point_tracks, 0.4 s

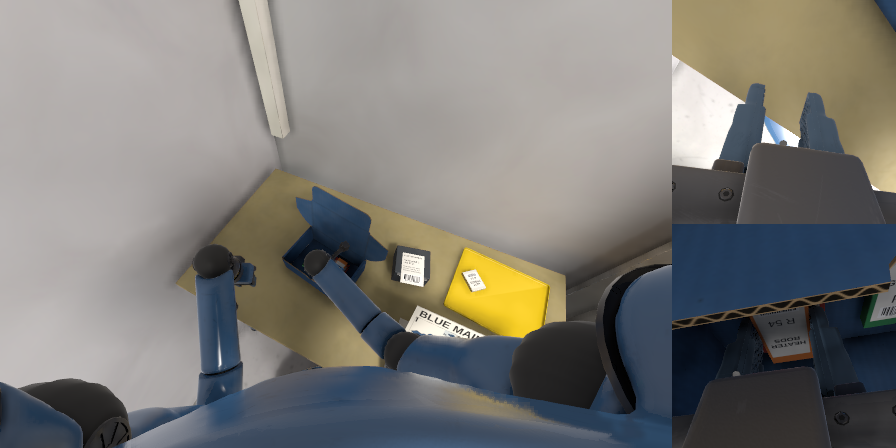R -2 167 930, 22 26 94, -81 -49 33, 38. L -264 169 758, 0 40 92, 100 -1 1, 30. Base. Head -6 56. Camera 1759, 0 -56 -83
0: (325.8, 265.9, 0.818)
1: (341.0, 273.6, 0.921)
2: (327.9, 264.9, 0.940)
10: (230.3, 271.2, 0.648)
11: (253.9, 280.3, 0.758)
12: (236.9, 280.4, 0.758)
base: (0.000, 0.000, 0.000)
head: (-0.105, 0.977)

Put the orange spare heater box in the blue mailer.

0: (325.9, 265.9, 0.818)
1: (342.4, 274.5, 0.919)
2: (326.6, 264.0, 0.942)
head: (-0.103, 0.977)
